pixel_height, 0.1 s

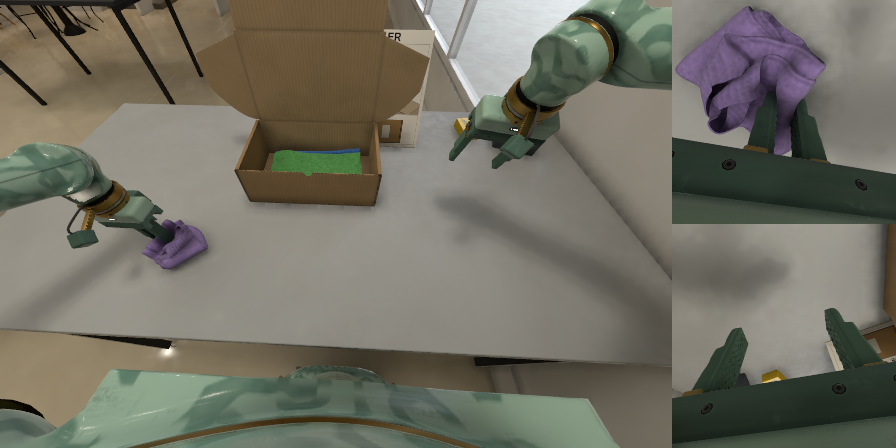R 281 300 362, 1 96 27, -97 -5 22, 75. L -404 451 266, 15 99 -1, -98 15 14, 14. Base. Head 3 56. Camera 475, 0 83 56, 100 0 0

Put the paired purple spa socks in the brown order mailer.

R475156176 L164237021500500500495 B500500500
